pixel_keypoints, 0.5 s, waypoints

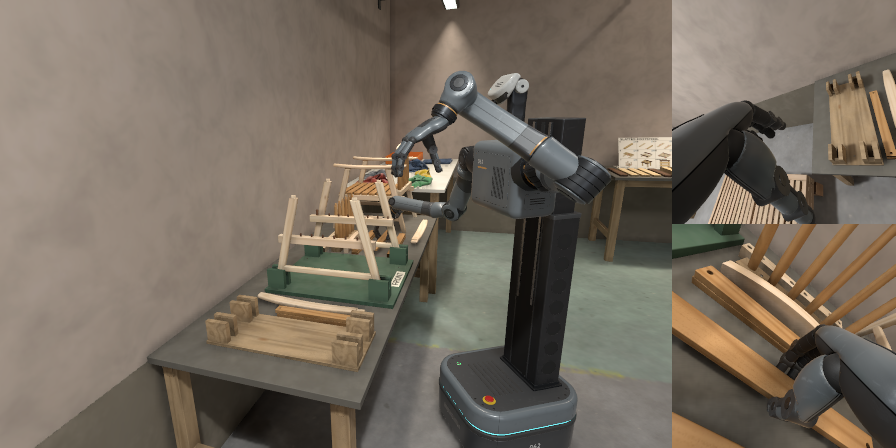R 259 74 2199, 4 96 27, -93 -6 36, 31, tips 17 22 123, 26 69 124, 6 70 125, -15 70 121. L 212 -142 1035, 4 96 27, 98 -9 18, 96, tips 17 13 122, 29 -106 123, 6 -107 125, -18 -107 121. Base. Camera 703, -4 -96 -27

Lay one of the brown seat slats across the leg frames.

R532443447536477449530477447t501514497i499492498m500494498r500498500 L581347499600415499559419499
